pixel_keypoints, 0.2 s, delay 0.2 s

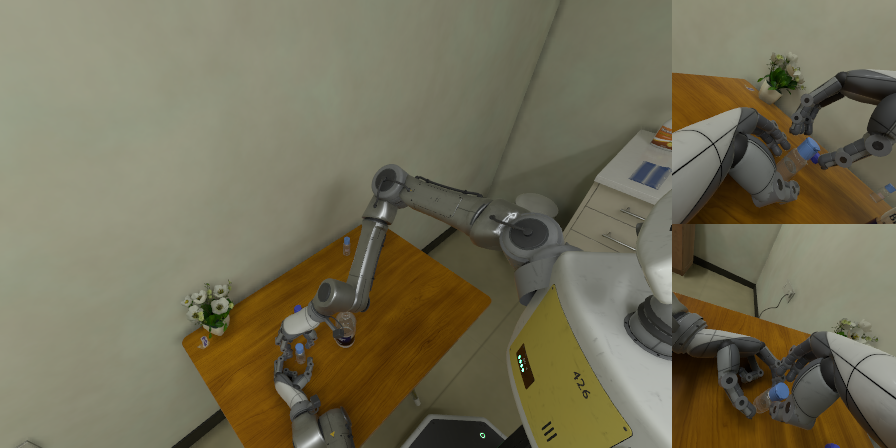R -109 359 988, -1 75 67, -99 10 -14, 38, tips 14 24 134, 26 77 135, 6 79 135, -11 72 131. L -110 402 1020, 27 -45 85, 96 18 -20, 46, tips 14 -20 134, 25 -82 135, 7 -82 135, -11 -44 71. Camera 1017, 0 -74 -67

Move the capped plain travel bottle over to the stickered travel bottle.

R459649504474680504451685504t499499500i499502500m501500500r500506500 L446755490473707490449696492t500500500i500500500m500499501r500501500
